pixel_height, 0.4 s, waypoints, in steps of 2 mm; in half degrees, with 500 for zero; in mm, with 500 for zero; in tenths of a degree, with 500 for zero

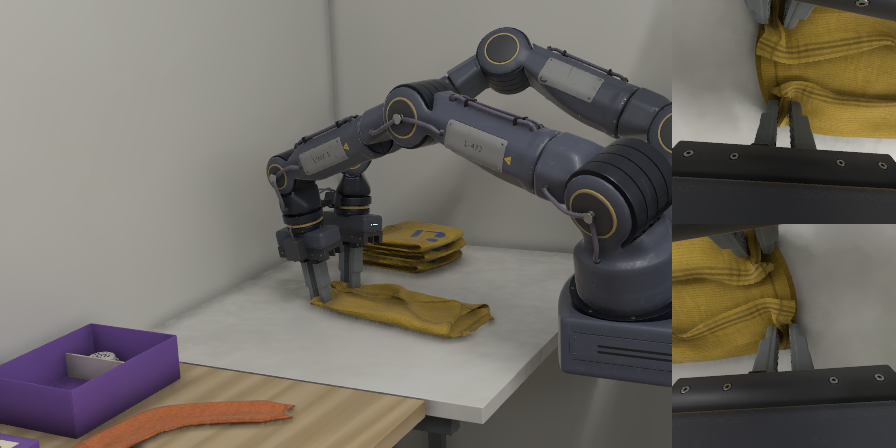R -4 565 1917, -7 99 -10, -69 3 72, 12. L -56 565 1841, 15 99 2, 73 -10 -67, 12. Base. Camera 1362, -1 23 97, 100 5 0

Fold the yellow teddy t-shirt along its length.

R352282397499500500493 L323296396500500500494 B500500500
